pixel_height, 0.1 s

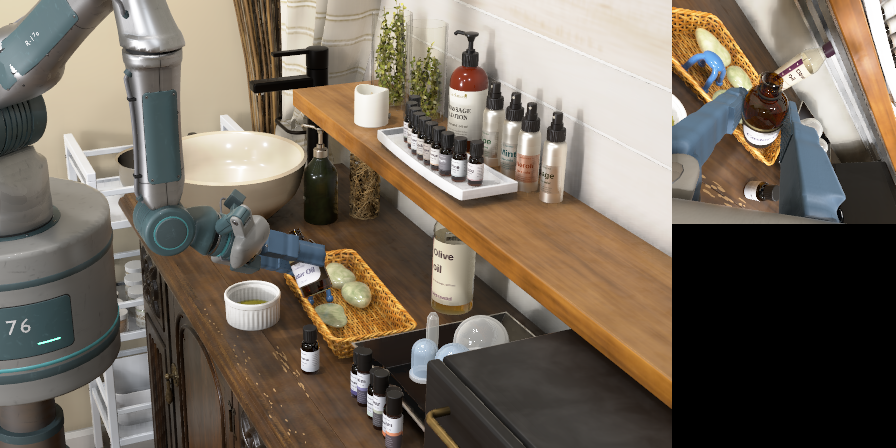R -30 722 1539, 85 37 37, 52 -58 -62, 44. Camera 860, 0 40 92, 100 0 0

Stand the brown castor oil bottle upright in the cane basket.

R322257137512515504490
